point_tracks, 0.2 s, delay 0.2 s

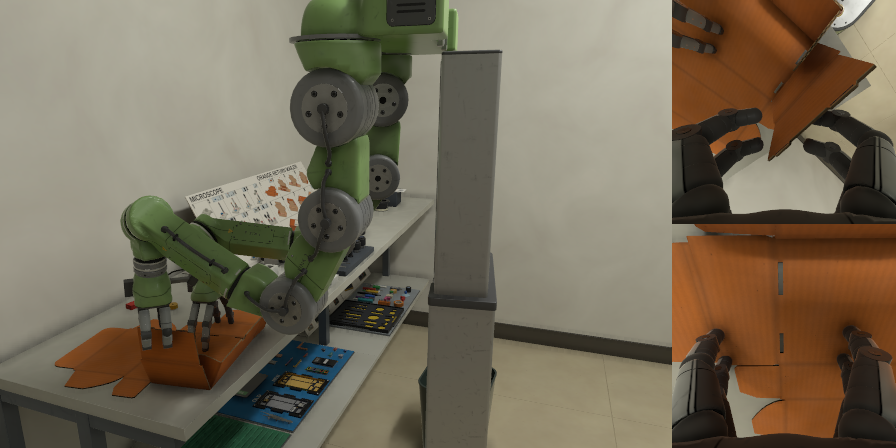R -307 266 1309, 1 97 25, -21 25 -95, 126, tips 18 -75 146, 18 74 146, -18 74 147, -18 -74 147. L -358 227 1048, -7 93 36, 38 36 -85, 44, tips 18 30 131, 18 -30 130, -18 -30 131, -18 30 131. Base. Camera 596, -2 -97 -25
0: (207.4, 285.1, 1.279)
1: (223.0, 318.2, 1.378)
2: (197.3, 344.3, 1.240)
3: (0.018, -0.075, 0.146)
4: (0.018, 0.074, 0.146)
5: (-0.018, 0.074, 0.147)
6: (-0.018, -0.074, 0.147)
10: (150.7, 283.6, 1.004)
11: (155.8, 346.3, 1.021)
12: (152.8, 328.8, 1.075)
13: (0.018, 0.030, 0.131)
14: (0.018, -0.030, 0.130)
15: (-0.018, -0.030, 0.131)
16: (-0.018, 0.030, 0.131)
base: (0.000, 0.000, 0.000)

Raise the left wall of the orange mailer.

0: (209.8, 292.1, 1.283)
1: (224.5, 325.4, 1.378)
2: (201.0, 350.5, 1.248)
3: (0.017, -0.058, 0.151)
4: (0.018, 0.060, 0.152)
5: (-0.018, 0.071, 0.148)
6: (-0.018, -0.068, 0.149)
10: (164.8, 278.6, 1.056)
11: (171.2, 338.1, 1.074)
12: (161.8, 323.3, 1.122)
13: (0.019, 0.028, 0.130)
14: (0.018, -0.030, 0.131)
15: (-0.018, -0.031, 0.131)
base: (0.000, 0.000, -0.001)
